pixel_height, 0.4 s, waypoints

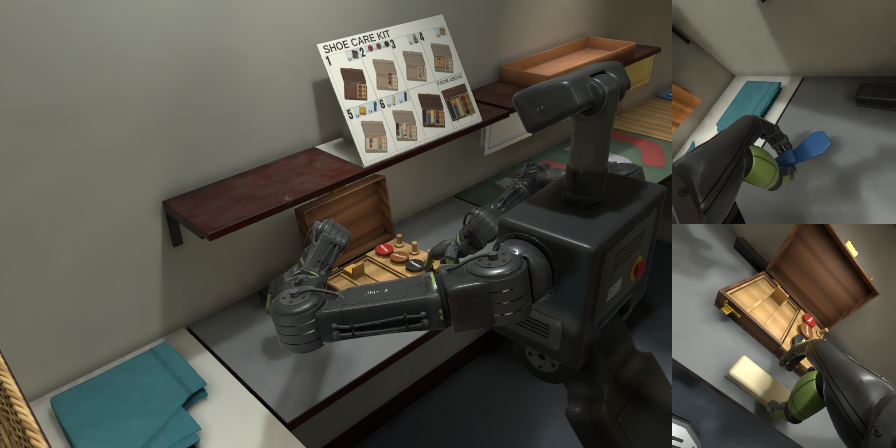R 209 847 1217, 5 100 5, -69 0 72, 54, tips 15 13 124, 24 81 126, 7 81 125, -10 41 66, -21 39 60. L -156 827 1091, 0 100 1, 99 0 12, 19, tips 15 -30 125, 24 -64 125, 6 -64 126, -10 -43 56, -22 -42 51. Base. Camera 913, -3 48 88, 100 6 0

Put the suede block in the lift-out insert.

R447284060501507500501t500500500i500500500m500500500r500500500l500500500 L289314087500500500485t502485496i499506499m500507497r500500500l500500500 B500500500
